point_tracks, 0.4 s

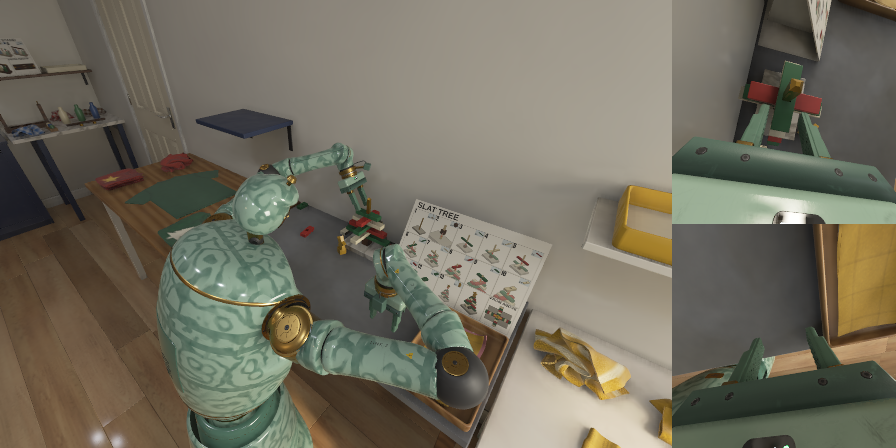R 132 265 847, 1 84 55, 75 36 -55, 59. L 100 -74 1197, 39 90 20, -64 42 -64, 41. Base. Camera 789, -1 -84 -55
0: (386.4, 287.7, 0.781)
1: (371.0, 311.6, 0.869)
2: (395.1, 326.8, 0.825)
10: (349.0, 175.4, 1.173)
11: (355.9, 207.1, 1.177)
12: (365.2, 201.1, 1.217)
base: (0.000, 0.000, 0.000)

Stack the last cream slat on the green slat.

0: (386.2, 287.6, 0.781)
1: (370.8, 311.5, 0.869)
2: (394.9, 326.7, 0.825)
10: (338.0, 170.8, 1.192)
11: (346.9, 201.4, 1.206)
12: (353.4, 194.9, 1.252)
